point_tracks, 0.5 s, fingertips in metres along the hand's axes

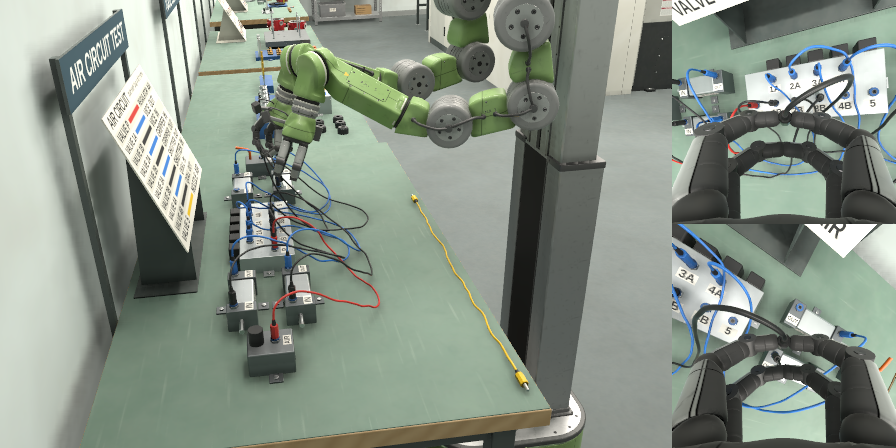R -176 -179 1663, -35 84 42, -59 -54 60, 7, tips 20 -11 130, 18 12 130, -18 3 131, -18 -6 131. L -114 -99 1455, -29 94 20, 1 -20 98, 7, tips 19 12 130, 18 -11 130, -18 -5 129, -18 5 129. Base. Camera 709, -4 -90 -44
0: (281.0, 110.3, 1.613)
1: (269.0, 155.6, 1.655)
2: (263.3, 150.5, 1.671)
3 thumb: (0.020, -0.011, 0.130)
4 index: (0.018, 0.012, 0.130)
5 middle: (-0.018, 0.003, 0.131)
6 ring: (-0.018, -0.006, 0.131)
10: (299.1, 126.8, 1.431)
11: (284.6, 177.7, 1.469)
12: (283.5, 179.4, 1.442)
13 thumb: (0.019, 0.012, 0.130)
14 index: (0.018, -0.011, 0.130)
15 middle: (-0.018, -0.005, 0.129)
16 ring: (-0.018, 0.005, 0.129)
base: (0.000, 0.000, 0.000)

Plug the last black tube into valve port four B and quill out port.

0: (258.2, 124.5, 1.655)
1: (237.8, 166.6, 1.676)
2: (236.1, 163.7, 1.693)
3 thumb: (0.019, 0.007, 0.117)
4 index: (0.018, -0.015, 0.109)
5 middle: (-0.018, -0.025, 0.106)
6 ring: (-0.018, 0.022, 0.107)
10: (290.0, 135.7, 1.527)
11: (265.8, 178.5, 1.562)
12: (267.2, 181.1, 1.544)
13 thumb: (0.018, -0.006, 0.117)
14 index: (0.018, 0.016, 0.109)
15 middle: (-0.018, 0.019, 0.110)
16 ring: (-0.018, -0.019, 0.109)
